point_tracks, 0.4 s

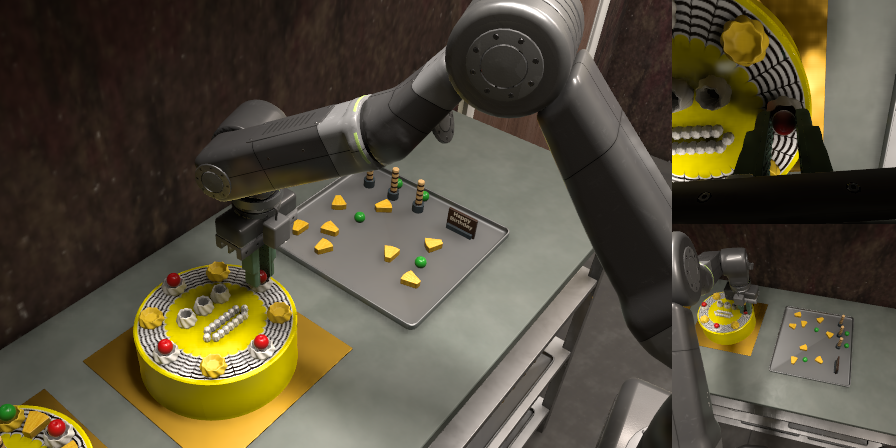R -107 68 1019, -3 77 64, 61 -49 62, 18. Base. Camera 813, 3 -77 -64
0: (255.6, 204.2, 0.942)
1: (249.5, 278.4, 1.007)
2: (267.9, 264.0, 1.031)
base: (0.000, 0.000, 0.000)

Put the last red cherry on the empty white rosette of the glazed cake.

0: (255.9, 202.0, 0.940)
1: (247.9, 277.8, 1.003)
2: (269.7, 260.9, 1.031)
